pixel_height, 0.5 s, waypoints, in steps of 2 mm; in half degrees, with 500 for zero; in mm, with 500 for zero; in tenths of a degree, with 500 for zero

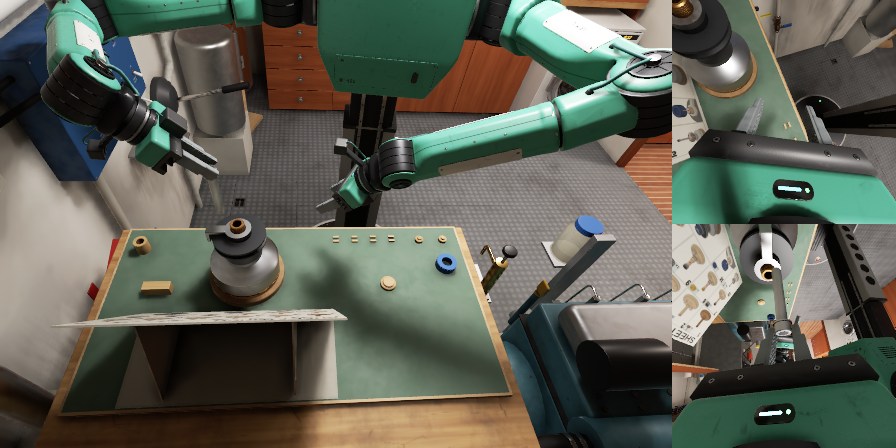R -198 439 497, 61 77 19, -29 0 96, 23. L 20 589 579, -57 77 30, 45 -1 89, 59. Base. Camera 1685, 4 76 65, 100 -6 0

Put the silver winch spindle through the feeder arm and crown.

R225172620500508500490 L329197548500501500500 B500500500
